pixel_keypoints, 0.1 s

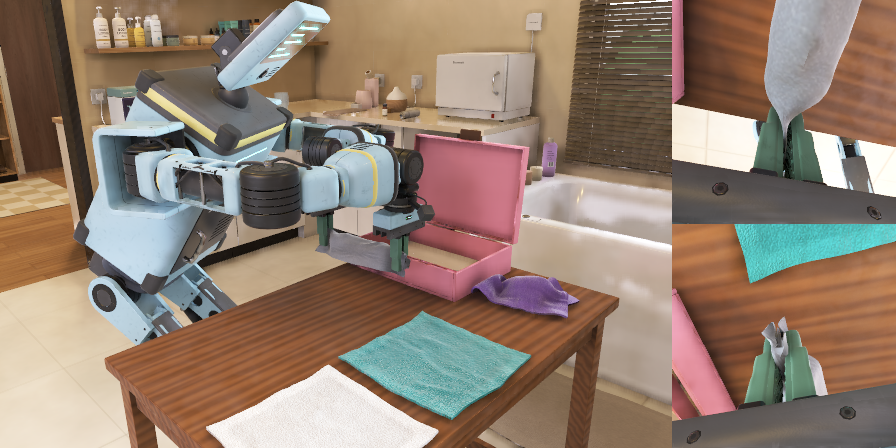R 131 83 1176, 2 95 31, -72 23 -65, 5. L -24 37 1332, 3 95 31, -72 24 -65, 4. Base. Camera 1287, -3 -95 -31

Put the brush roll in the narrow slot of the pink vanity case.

R570470515574549516565555513 L496444513494518515499515511 B500500500
